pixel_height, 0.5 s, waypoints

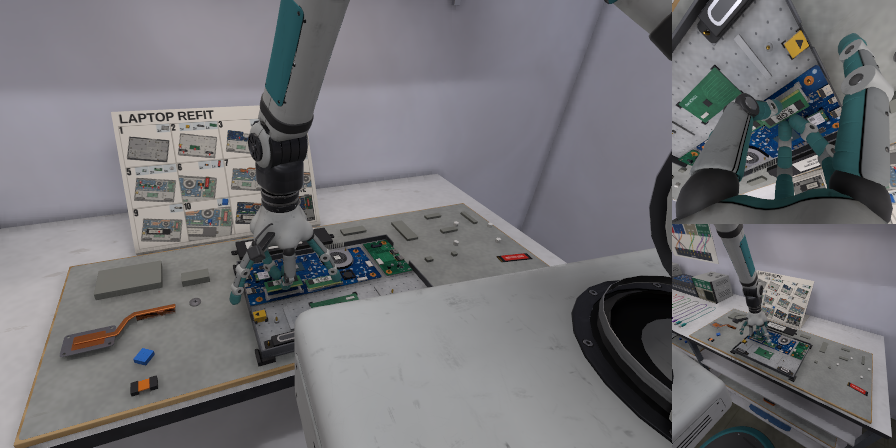R -73 443 534, 0 100 0, -37 0 93, 16, tips 0 -17 146, 89 -29 145, 8 13 146, -8 13 146, -91 -30 145. Base. Camera 501, 3 52 85, 100 -5 0

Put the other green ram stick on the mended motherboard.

R281279049498500500485t500508495i500500500m498495497r502494497l500500500 B500500500
